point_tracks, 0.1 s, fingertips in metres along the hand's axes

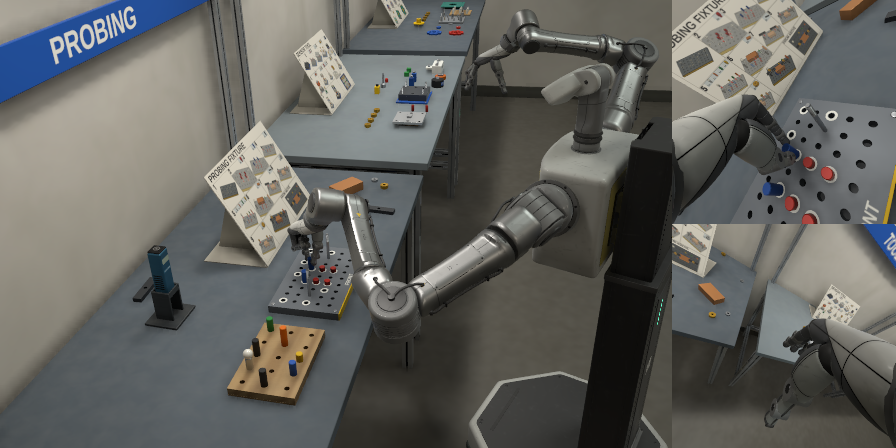R 483 -438 2187, 6 87 48, -81 -24 53, 104, tips 9 -10 133, 25 112 135, 7 113 135, -11 113 131. L -69 89 1798, 5 87 48, 63 34 -70, 4, tips 16 -35 134, 17 -63 136, 7 -48 68, -11 -47 60. Base. Camera 1000, -5 -87 -48
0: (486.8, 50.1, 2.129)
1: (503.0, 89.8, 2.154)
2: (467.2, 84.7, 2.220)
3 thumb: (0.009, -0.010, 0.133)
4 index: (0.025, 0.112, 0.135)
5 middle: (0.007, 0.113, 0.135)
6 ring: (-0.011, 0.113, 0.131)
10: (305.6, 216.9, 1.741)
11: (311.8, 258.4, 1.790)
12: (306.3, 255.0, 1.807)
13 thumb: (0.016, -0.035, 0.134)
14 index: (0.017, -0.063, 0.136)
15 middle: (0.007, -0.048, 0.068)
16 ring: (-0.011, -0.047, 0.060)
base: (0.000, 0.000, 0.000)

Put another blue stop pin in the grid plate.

0: (486.9, 50.1, 2.129)
1: (503.0, 89.8, 2.154)
2: (467.3, 84.6, 2.219)
10: (305.6, 217.3, 1.741)
11: (311.9, 258.8, 1.790)
12: (306.2, 255.2, 1.807)
13 thumb: (0.016, -0.034, 0.134)
14 index: (0.017, -0.063, 0.135)
